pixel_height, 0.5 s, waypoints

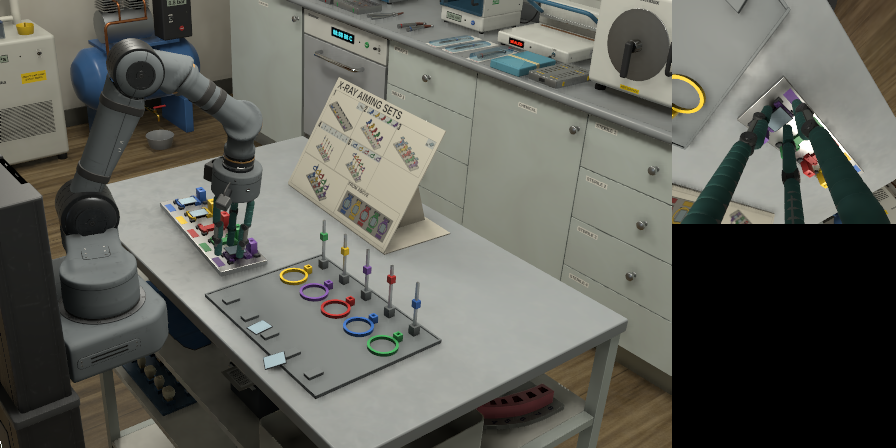R -205 905 1600, -13 99 7, -84 -7 -53, 37. Base. Camera 951, 1 47 88, 100 -2 0

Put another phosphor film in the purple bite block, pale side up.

R231249038501502500498 B500500500
